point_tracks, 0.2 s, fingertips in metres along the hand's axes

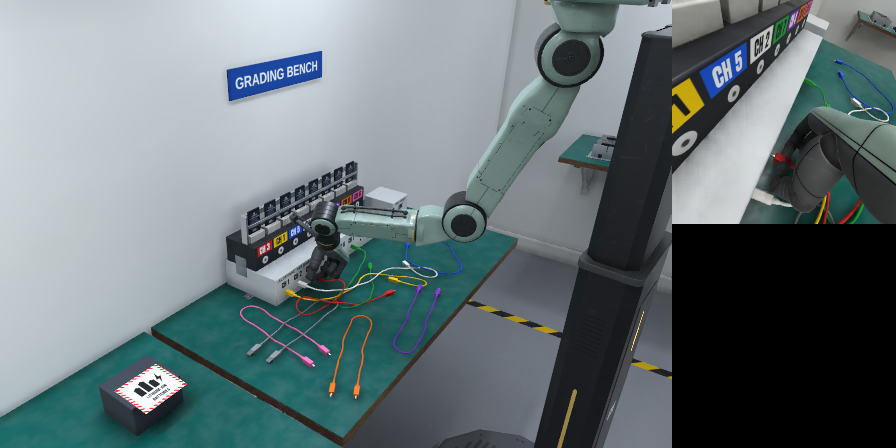R -55 163 1553, -37 86 35, 57 -9 82, 0, tips 24 41 129, 25 67 131, 8 54 75, -14 52 67. Base. Camera 860, 2 -90 -45
0: (331.2, 244.2, 1.511)
1: (313.9, 280.1, 1.544)
2: (318.1, 278.9, 1.561)
3 thumb: (0.024, 0.041, 0.129)
4 index: (0.025, 0.067, 0.131)
5 middle: (0.008, 0.054, 0.075)
6 ring: (-0.014, 0.052, 0.067)
base: (0.000, 0.000, 0.000)

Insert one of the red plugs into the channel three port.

0: (330.2, 243.9, 1.513)
1: (312.8, 279.7, 1.546)
2: (317.1, 278.5, 1.563)
3 thumb: (0.025, 0.047, 0.127)
4 index: (0.026, 0.060, 0.127)
5 middle: (0.008, 0.053, 0.076)
6 ring: (-0.014, 0.052, 0.066)
